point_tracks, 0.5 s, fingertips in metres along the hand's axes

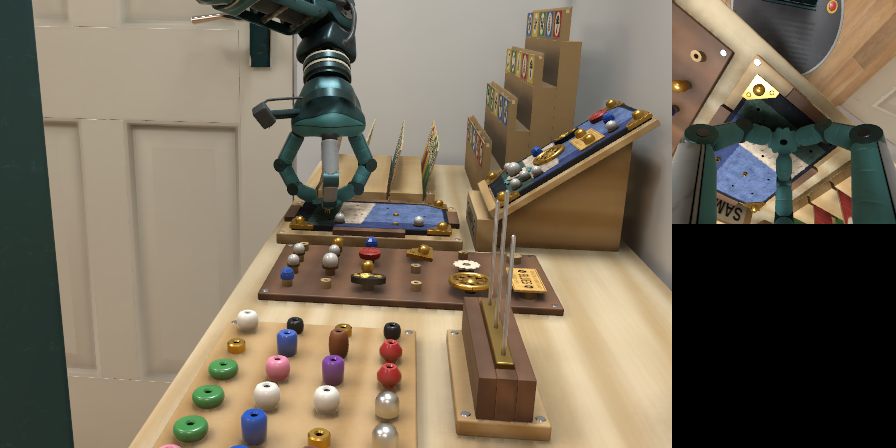R -12 -25 920, -1 96 27, -8 -27 96, 30, tips 0 -24 136, 20 12 136, -20 11 136. Base. Camera 248, 2 -96 -27
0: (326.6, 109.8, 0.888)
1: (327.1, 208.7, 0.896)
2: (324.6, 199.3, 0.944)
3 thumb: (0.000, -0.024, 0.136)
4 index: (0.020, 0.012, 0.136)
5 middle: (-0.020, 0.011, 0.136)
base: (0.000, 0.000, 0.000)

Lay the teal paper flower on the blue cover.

0: (328.0, 114.9, 0.890)
1: (328.1, 212.1, 0.905)
2: (326.0, 205.1, 0.939)
3 thumb: (0.000, -0.021, 0.135)
4 index: (0.018, 0.010, 0.135)
5 middle: (-0.017, 0.010, 0.134)
